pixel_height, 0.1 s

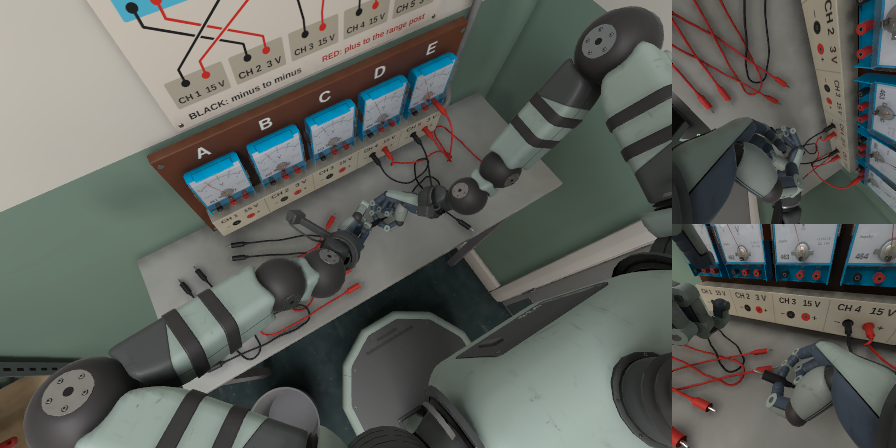R 84 709 288, -57 67 -47, -48 18 86, 2, tips 15 28 90, 18 47 91, 6 37 53, -9 35 47. L 51 595 275, 53 6 84, 7 -100 2, 11, tips 14 -23 90, 15 -56 91, 5 -36 63, -9 -34 55. Base. Camera 762, -1 93 38, 100 1 0

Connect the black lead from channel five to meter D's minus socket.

R378215069483521502498t501507497i500493496m500500500r500500500 L365206167500500500501t500500500i500500500m500500500r500500500
